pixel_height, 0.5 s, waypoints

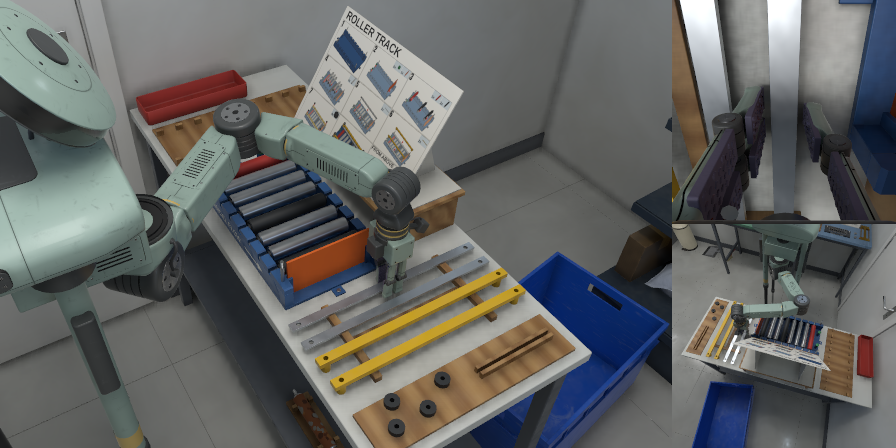R 119 1047 943, -1 100 0, -52 0 86, 30. Base. Camera 1076, 1 68 73, 100 -1 0

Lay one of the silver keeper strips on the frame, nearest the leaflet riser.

R386280029500499499479 B500500500
